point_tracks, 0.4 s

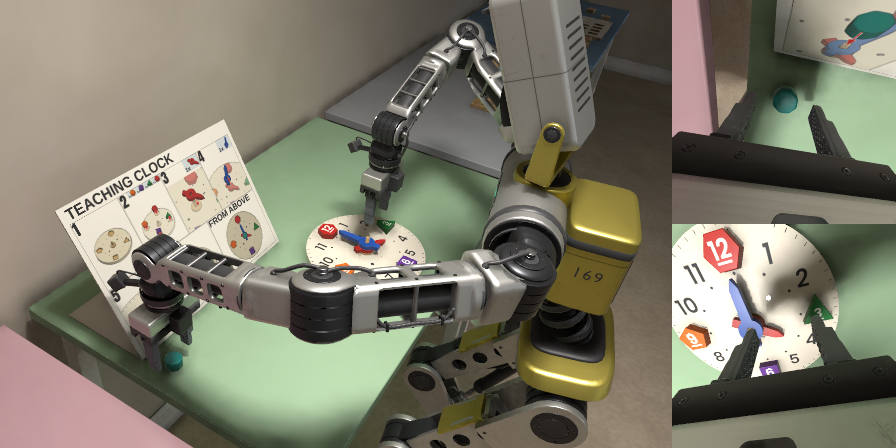R 92 -28 1317, -8 80 60, 50 -48 72, 62. L -287 219 1014, -7 80 60, 53 -48 70, 62. Base. Camera 845, 8 -80 -60
0: (382.5, 165.2, 1.245)
1: (367.1, 219.4, 1.288)
2: (383.6, 202.5, 1.346)
10: (163.1, 299.4, 0.942)
11: (186.9, 334.7, 1.043)
12: (152.3, 364.4, 0.985)
base: (0.000, 0.000, 0.000)

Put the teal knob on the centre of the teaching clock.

0: (398.2, 134.4, 1.327)
1: (383.4, 186.4, 1.369)
2: (398.3, 171.8, 1.428)
10: (163.2, 300.2, 0.943)
11: (186.8, 335.4, 1.044)
12: (152.3, 365.1, 0.986)
